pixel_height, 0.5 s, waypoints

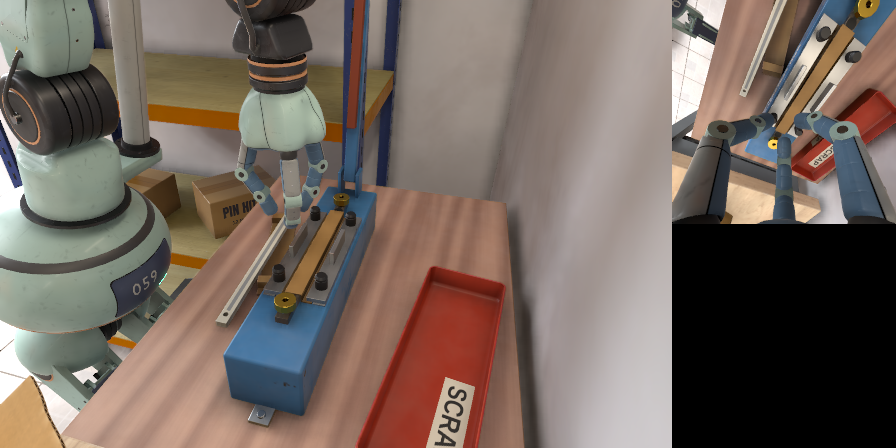R -57 282 475, 0 100 3, 96 0 -28, 27, tips 0 -22 147, 19 11 147, -19 11 147. Base. Camera 453, 0 54 84, 100 -1 0

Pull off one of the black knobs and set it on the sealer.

R277261111497500500501t500500500i500500500m500500500 B500500500
